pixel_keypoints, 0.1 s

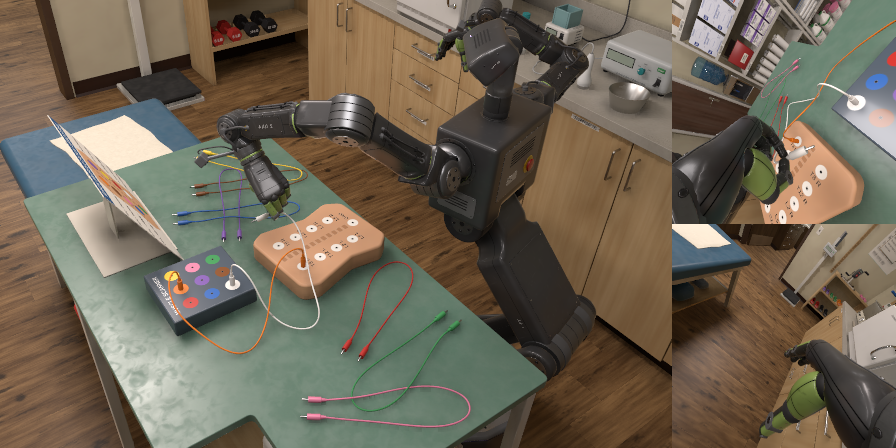R 376 -524 2126, -1 79 62, -65 -47 59, 96, tips 15 -12 123, 21 106 124, 4 106 125, -13 107 122, -28 104 102. L -144 -20 1515, 22 68 70, -48 -55 68, 0, tips 17 -37 107, 19 -51 108, 7 -45 62, -10 -43 56, -22 -42 51. Base. Camera 1989, 1 -78 -62

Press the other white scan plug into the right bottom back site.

R618205500627267500601250500t500500500 L422431500435481502440491498t501493496i501506496r500500500l500500500 B500500500
